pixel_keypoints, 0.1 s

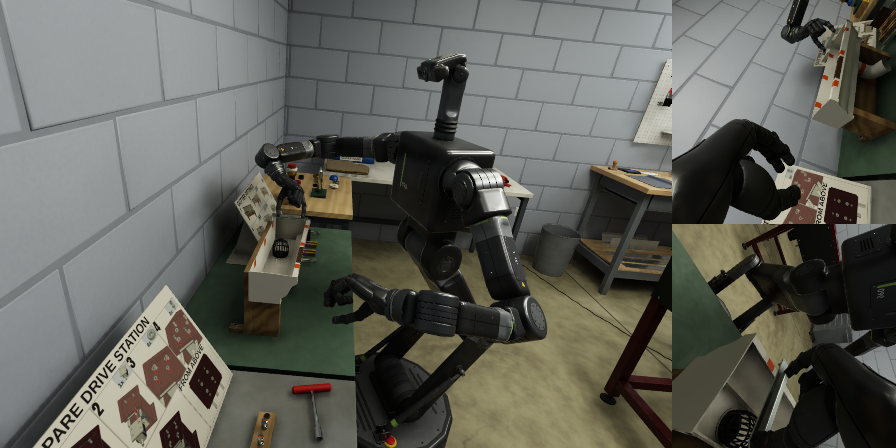R -159 -38 1298, -9 98 -15, 100 9 1, 48, tips 16 4 125, 15 89 126, 6 45 62, -10 43 56, -22 42 51. L -3 180 767, -76 54 35, 34 80 -49, 22, tips 15 -28 125, 24 -65 126, 6 -65 126, -10 -40 66, -22 -39 59. Base. Camera 772, 9 -91 -40

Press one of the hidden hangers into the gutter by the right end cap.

R457435499446482499461485499t501516500i501485500m500500500r500499500l500500500 L544585500501639503495615499t500501500i500499499m500500500r500500499l500500499 B500500500
